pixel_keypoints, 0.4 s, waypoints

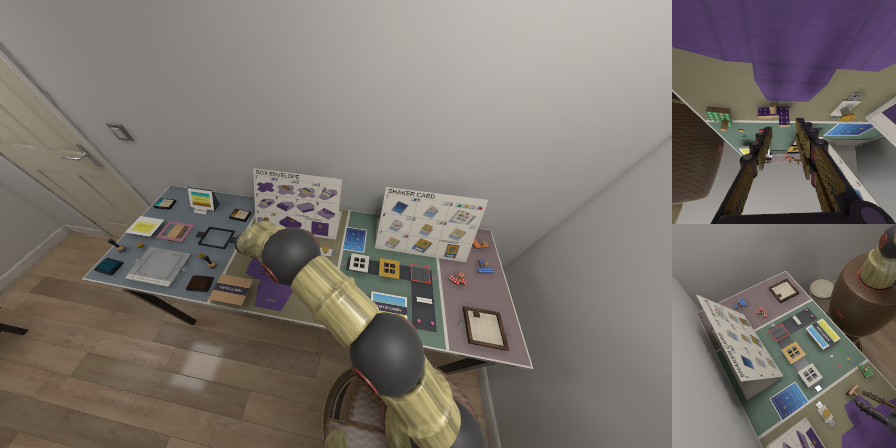R -110 191 927, 71 45 54, 4 -79 61, 38. Base. Camera 927, 0 -62 -79

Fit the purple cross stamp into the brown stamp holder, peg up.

R459559532481581534481566525 B500500500
